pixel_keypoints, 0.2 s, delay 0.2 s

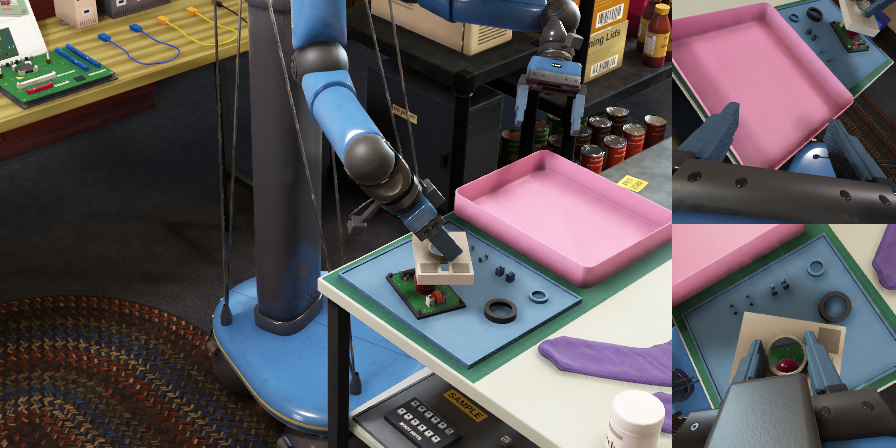R 175 30 1765, 56 56 61, 34 51 -79, 45. L 395 -189 2050, -17 94 -30, -99 -17 2, 94. Base. Camera 1093, 0 -84 -55

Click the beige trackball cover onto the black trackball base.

R563477491585519497606543504 L716262500679341500739356500
